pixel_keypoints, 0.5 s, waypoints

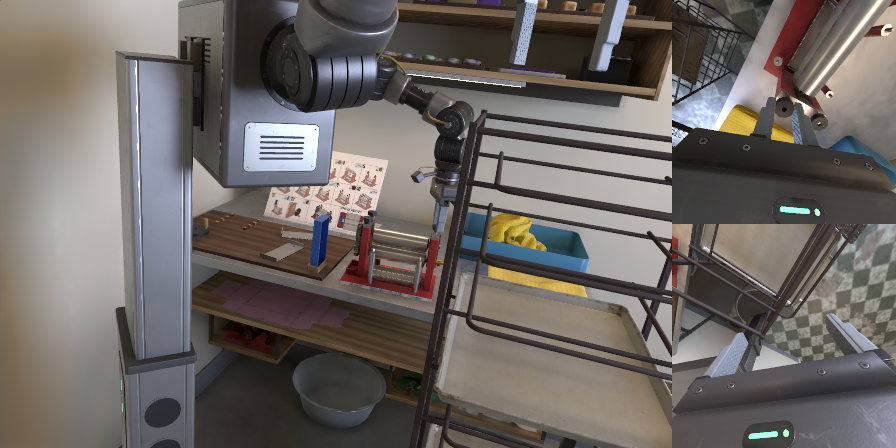R 269 -204 603, -10 94 32, 45 33 -83, 110. L 275 4 1327, -10 94 32, -5 -32 94, 24. Base. Camera 1423, 10 -94 -32

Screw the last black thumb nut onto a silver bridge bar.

R743112500 L608441502600503493600507511 B500500500
